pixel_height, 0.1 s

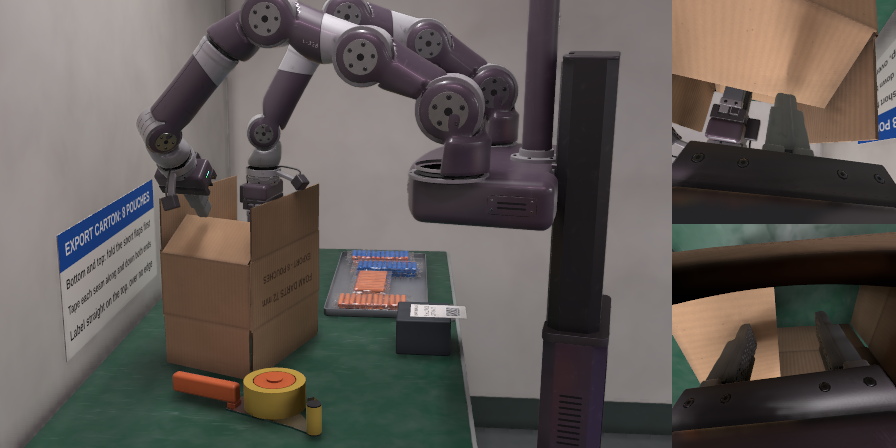R -148 433 1673, -2 100 1, -32 0 -95, 65. L -253 345 1580, 21 75 63, -95 1 32, 0. Base. Camera 658, 0 23 97, 100 0 0

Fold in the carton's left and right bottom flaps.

R263240224500500500501 L205227275500501500500 B500500500
